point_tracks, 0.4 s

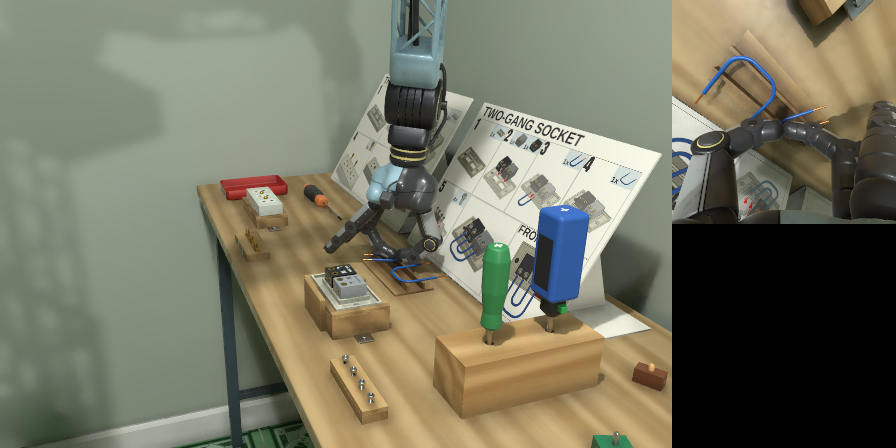R 105 60 1092, -7 92 38, -89 -23 39, 0, tips 0 -12 157, 30 114 166, 0 8 160, -30 113 167. Camera 459, 0 -94 -35
0: (402.3, 193.2, 1.047)
1: (400.0, 258.7, 1.089)
2: (389.5, 255.9, 1.096)
3: (0.000, -0.012, 0.157)
4: (0.030, 0.114, 0.166)
5: (0.000, 0.008, 0.160)
6: (-0.030, 0.113, 0.167)

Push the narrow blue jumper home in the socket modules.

0: (403.2, 173.9, 1.035)
1: (400.8, 240.8, 1.076)
2: (390.1, 238.1, 1.084)
3: (0.000, -0.010, 0.156)
5: (0.000, 0.004, 0.158)
6: (-0.030, 0.113, 0.166)
